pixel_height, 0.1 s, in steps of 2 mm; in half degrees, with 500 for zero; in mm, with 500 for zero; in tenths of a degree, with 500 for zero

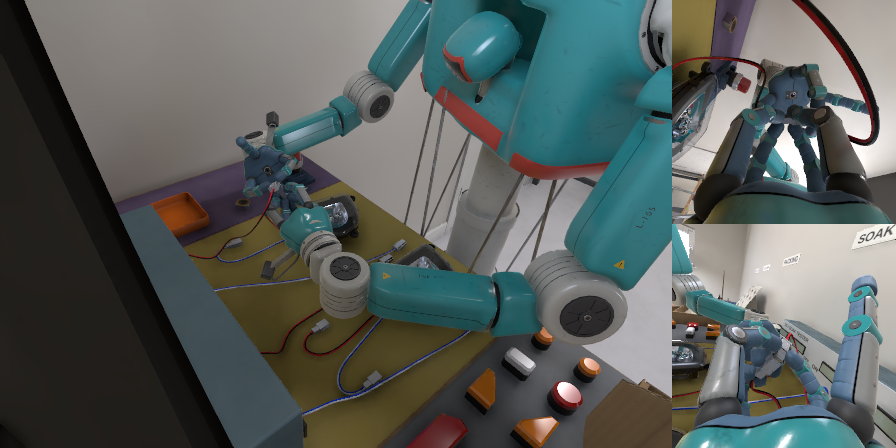R -93 357 544, 28 -23 -93, -80 48 -35, 10, tips 0 -12 112, 85 0 117, 0 11 110, -77 0 121. L -74 390 550, -46 -4 89, -86 -24 -45, 10, tips 0 14 124, 9 0 121, 0 -9 121, -15 0 124. Base. Camera 1403, 2 63 78, 100 -3 0

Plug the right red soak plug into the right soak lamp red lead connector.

R271181523500500500490t500507495i497500502m500491494r502500500 L285197507500500500490t500488494i489500494m500511494r518500491 B500500500
